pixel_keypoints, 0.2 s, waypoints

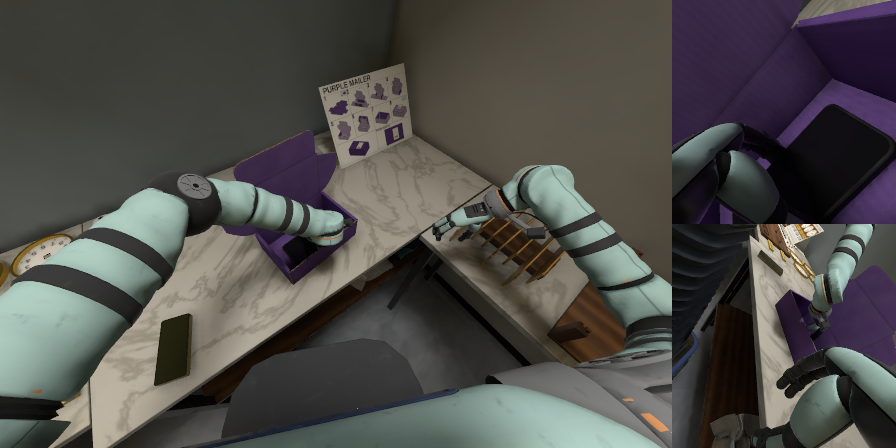R 289 34 567, -2 59 80, -100 -8 4, 44, tips 13 11 105, 18 68 105, 4 68 105. L -82 46 711, -2 59 81, 68 60 -42, 75, tips 13 5 105, 18 -82 105, 3 -83 105. Base. Head -9 49. Camera 615, 1 -59 -80

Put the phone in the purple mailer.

R637472500623520501601517499t500500500i500500500m500500500 L470486499484536498463505502t500501500i500499500m500499500 B500500500 E502500
